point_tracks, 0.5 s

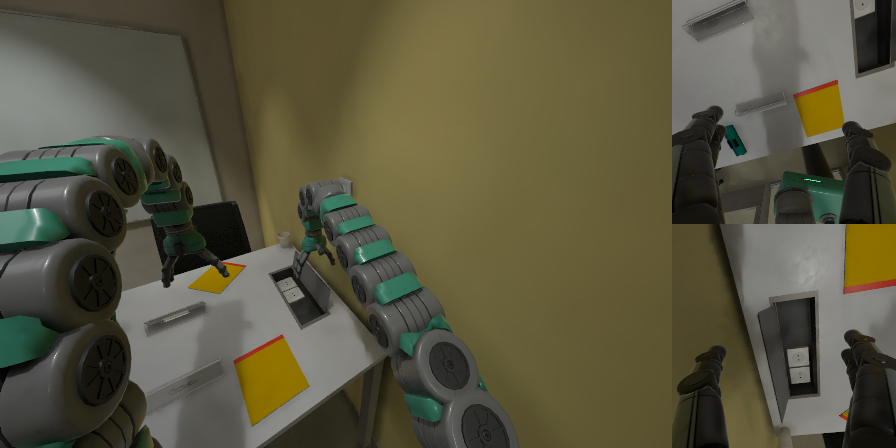R -78 168 858, 0 89 45, -88 22 -42, 126, tips 0 -75 146, 12 74 147, -12 74 147. L -397 150 640, 0 89 46, 98 -10 19, 126, tips 0 75 145, 12 -74 147, -12 -74 147. Camera 1521, 0 -89 -46
0: (313.1, 239.8, 0.804)
1: (331.4, 261.2, 0.889)
2: (296.4, 272.6, 0.827)
3: (0.000, -0.075, 0.146)
4: (0.012, 0.074, 0.147)
5: (-0.012, 0.074, 0.147)
10: (183.1, 239.7, 0.585)
11: (223.5, 272.0, 0.654)
12: (167.5, 279.1, 0.627)
13: (0.000, 0.075, 0.145)
14: (0.012, -0.074, 0.147)
15: (-0.012, -0.074, 0.147)

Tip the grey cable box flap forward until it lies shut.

0: (307.9, 245.9, 0.865)
1: (325.1, 264.6, 0.954)
2: (292.9, 276.7, 0.886)
10: (183.2, 239.7, 0.585)
11: (223.6, 272.0, 0.654)
12: (167.7, 279.2, 0.627)
